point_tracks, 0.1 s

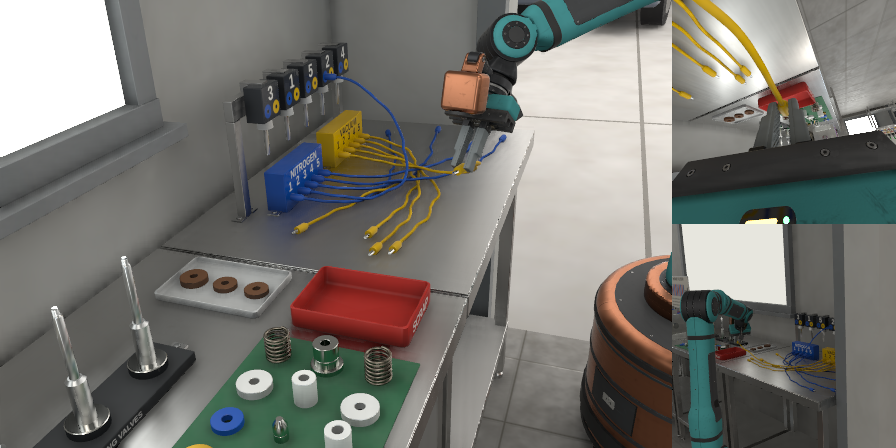R 215 -103 1087, -35 93 -11, 78 23 -58, 13. Camera 1349, -6 -90 -44
0: (485.8, 97.2, 1.100)
1: (453.9, 160.1, 1.097)
2: (471.4, 163.5, 1.078)

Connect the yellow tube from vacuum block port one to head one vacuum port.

0: (482.2, 74.9, 1.108)
1: (447.0, 136.0, 1.112)
2: (456.1, 138.4, 1.098)
